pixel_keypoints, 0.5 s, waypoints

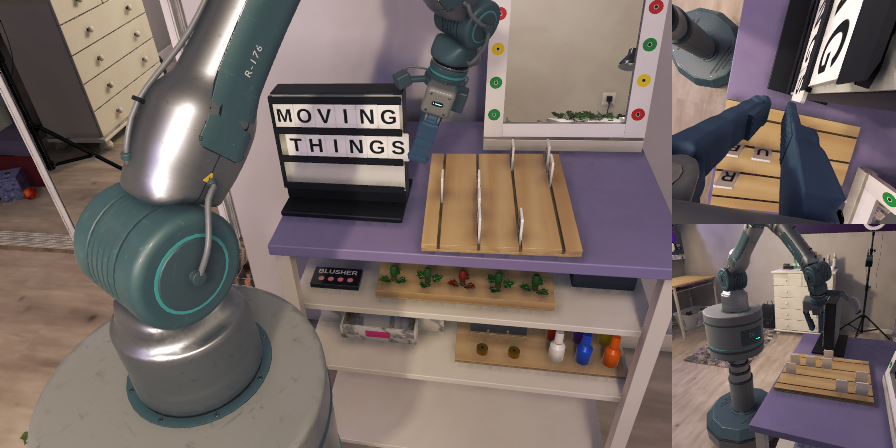R 153 -134 1006, -19 75 64, 25 -59 77, 18. Camera 638, -11 -80 -58

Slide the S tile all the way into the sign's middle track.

R591301507570395505572381506
